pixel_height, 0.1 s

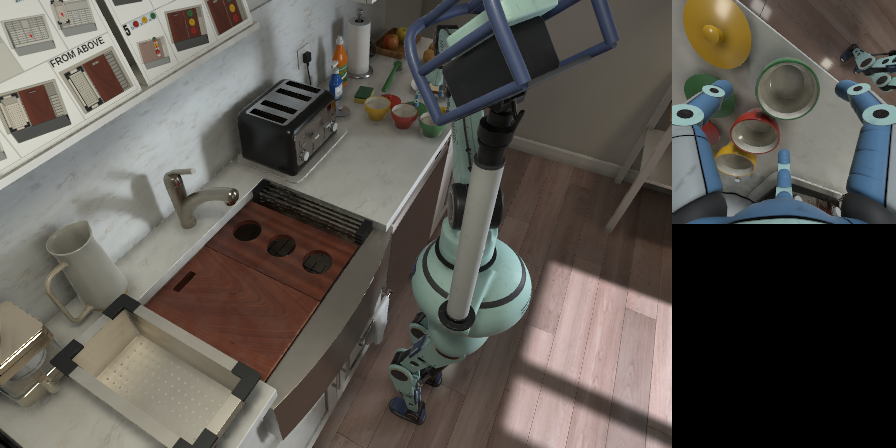R 364 909 1481, 1 100 -1, -44 -1 -90, 123, tips 0 -69 147, 60 35 146, -60 35 147. Base. Camera 1299, -1 73 69, 100 1 0

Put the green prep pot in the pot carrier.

R433108365500506500484t500505500i495497501m505497501 B500500500
